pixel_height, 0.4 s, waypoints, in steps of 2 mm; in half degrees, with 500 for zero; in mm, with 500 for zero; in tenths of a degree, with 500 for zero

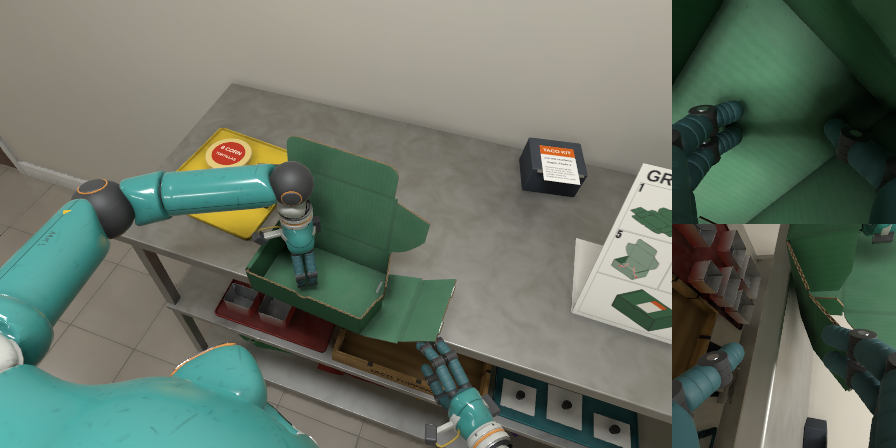R 165 754 291, -40 25 88, -11 -97 22, 61, tips 0 -40 145, 12 36 146, -12 39 147. L -66 754 489, 2 100 -1, -24 1 97, 63, tips 0 40 145, 12 -38 146, -12 -41 147. Base. Camera 1633, 0 79 62, 100 0 0

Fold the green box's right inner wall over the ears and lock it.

R417324465498459487502t500500500i500503500m500500499 L301265434502501500501t500500500i500499501m500503500 B500500500
